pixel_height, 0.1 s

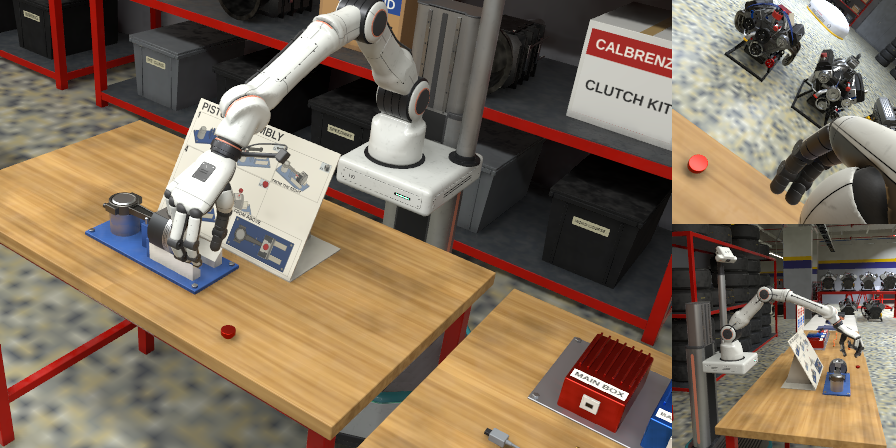R -186 883 1369, -1 100 1, -57 0 -82, 45, tips 21 34 176, 34 99 178, 9 100 178, -14 56 88, -31 56 80. Camera 1009, 5 50 86, 100 -9 0

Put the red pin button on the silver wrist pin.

R214275099499486498501t500500500i500500500m500500500r499501505l501499504
